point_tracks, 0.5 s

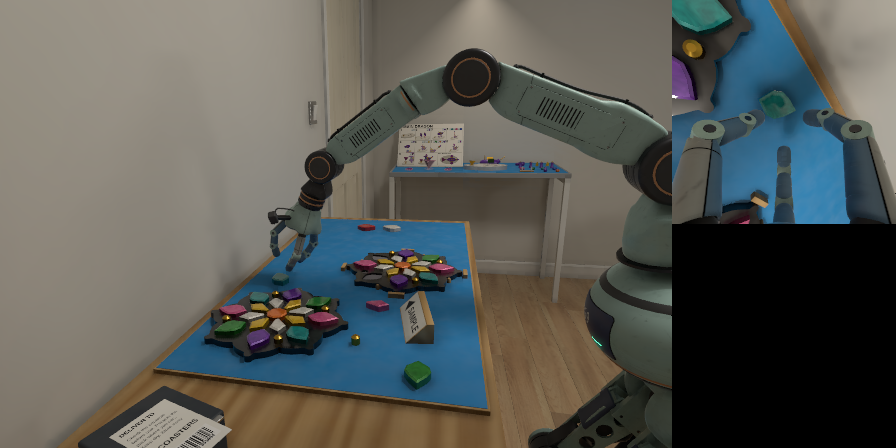R -113 83 1086, -35 85 39, -13 -46 88, 51, tips 0 -34 147, 29 16 147, -29 17 146. Base. Camera 433, -3 -96 -26
0: (304.6, 214.8, 1.039)
1: (289.0, 264.9, 1.055)
2: (288.0, 249.6, 1.117)
3: (0.000, -0.034, 0.147)
4: (0.029, 0.016, 0.147)
5: (-0.029, 0.017, 0.146)
base: (0.000, 0.000, 0.000)

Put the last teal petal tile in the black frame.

0: (293.4, 221.0, 1.031)
1: (277.1, 270.6, 1.051)
2: (278.8, 254.8, 1.113)
3: (0.000, -0.033, 0.147)
4: (0.030, 0.016, 0.147)
5: (-0.029, 0.017, 0.147)
